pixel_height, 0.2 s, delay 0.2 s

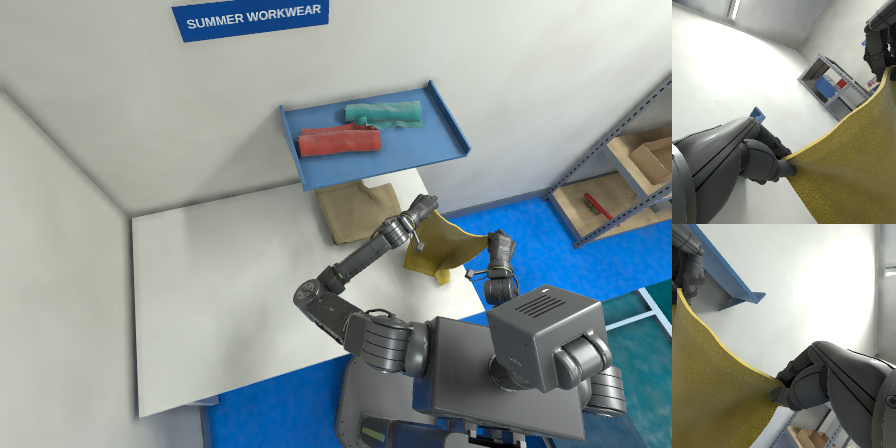R 531 939 464, 19 70 69, 20 -72 67, 1, tips 14 31 105, 19 45 106, 3 45 107, -11 38 102, -24 40 92. L 362 938 565, 52 69 50, -49 72 -49, 0, tips 13 -34 106, 19 -44 106, 3 -45 105, -11 -38 102, -23 -40 92. Base. Camera 1214, 5 88 47, 100 -6 0

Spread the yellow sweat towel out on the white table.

R495225311507488497499t502528487i497484493m501490495r500500500 L433200312506486496500t503472486i497517493m501506497r500500500l500500500 B500500500
